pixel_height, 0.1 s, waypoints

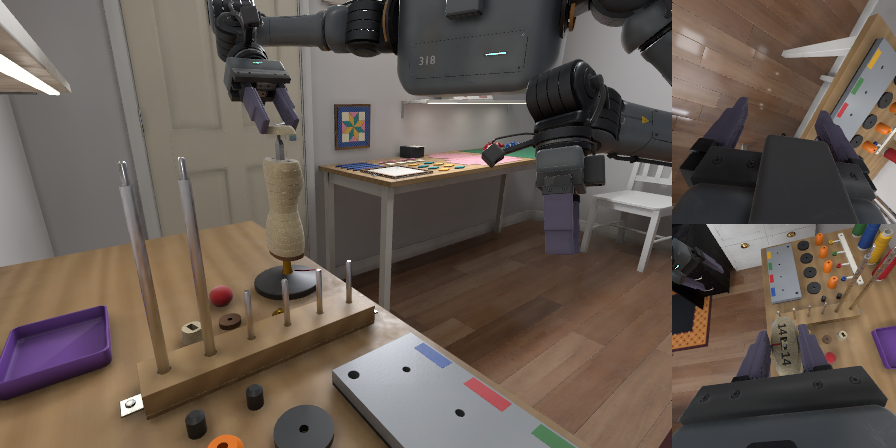R -92 13 566, 41 67 -62, -83 0 -55, 39. L 304 175 435, -3 93 -36, -62 -30 -73, 94. Base. Camera 297, 0 31 95, 100 2 0

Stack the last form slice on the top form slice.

R278130270500500500495 L563243123500501500500 B500500500
